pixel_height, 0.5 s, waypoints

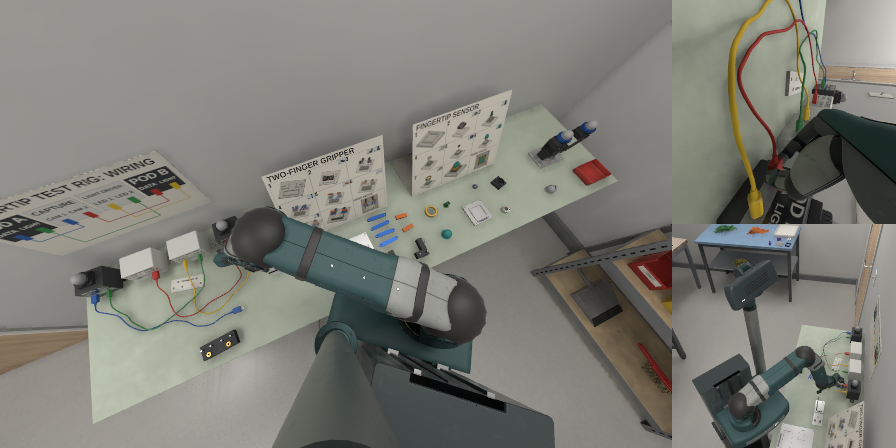R -400 851 235, -31 68 67, -88 6 -46, 4, tips 18 34 124, 16 61 125, 7 45 62. Base. Camera 894, 0 93 36, 100 0 0

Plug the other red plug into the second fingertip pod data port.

R227246044502499501496t502531485i506468484m500500501 B500500501
